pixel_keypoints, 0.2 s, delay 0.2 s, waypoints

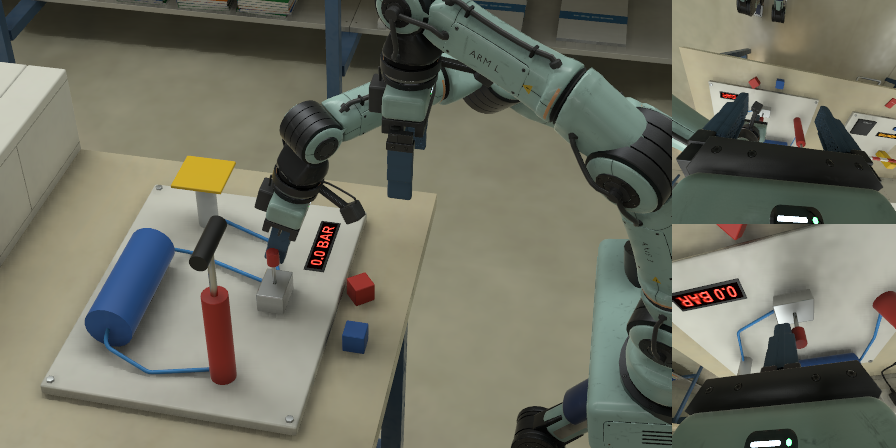R -85 40 1606, -24 71 66, -23 62 -75, 0. L 87 -74 1364, 1 77 64, -22 62 -75, 94. Camera 1144, -1 -77 -64

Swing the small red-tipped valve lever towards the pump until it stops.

R454463491439545493434561490 L573283500
